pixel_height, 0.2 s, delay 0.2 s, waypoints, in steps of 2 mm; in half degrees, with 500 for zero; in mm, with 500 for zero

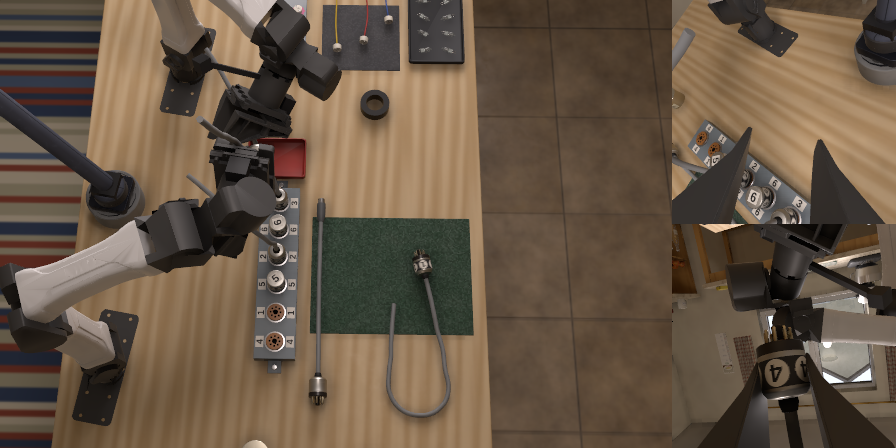R -121 1224 559, 18 28 94, -98 2 18, 30. L -204 1377 660, -47 57 -67, -36 57 74, 45. Camera 2390, 0 94 35, 100 0 0

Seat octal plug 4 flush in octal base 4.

R254182595500500500490 L216138506500500500500
